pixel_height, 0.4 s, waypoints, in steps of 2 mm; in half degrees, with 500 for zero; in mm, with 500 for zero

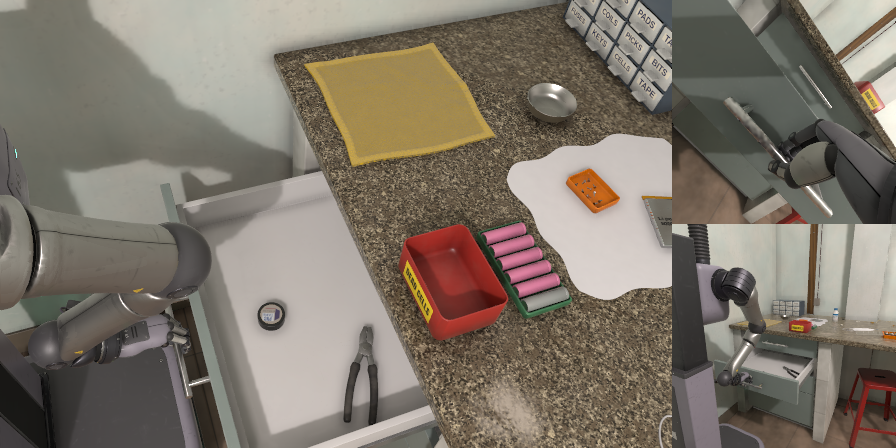R -205 970 454, 39 91 15, 85 -42 31, 1, tips 13 32 103, 18 47 106, 3 45 105, -11 49 103. Camera 1524, 5 81 59, 100 -7 0

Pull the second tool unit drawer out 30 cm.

R174339278499501501520t500490501i500511499m501513499r500510500
